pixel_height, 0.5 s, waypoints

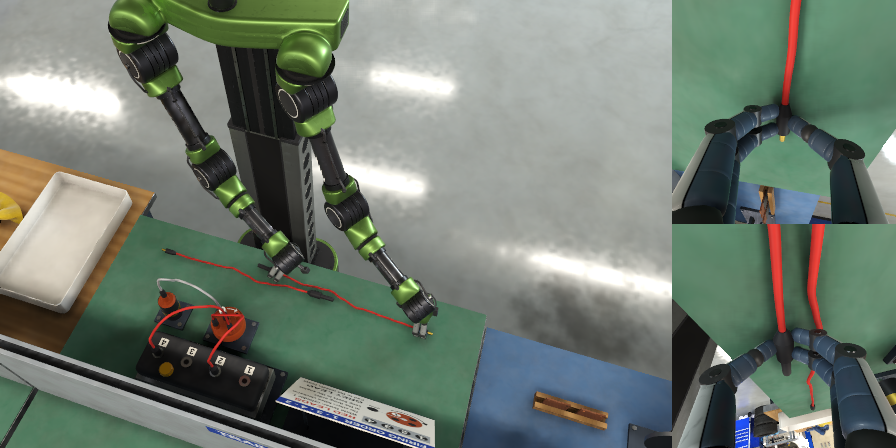R -199 1833 936, -37 93 2, -39 -14 -91, 14, tips 0 -16 144, 12 16 146, -12 15 146. L 274 1834 731, 7 98 -18, 39 14 91, 9, tips 0 13 144, 12 -13 146, -12 -13 146. Base. Camera 1852, 0 85 52, 100 0 0

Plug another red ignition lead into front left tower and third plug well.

R277265061469500514486t500517493i500483493m500486494 L421322061469500514491t500475486i500521490m500521490 B500500500
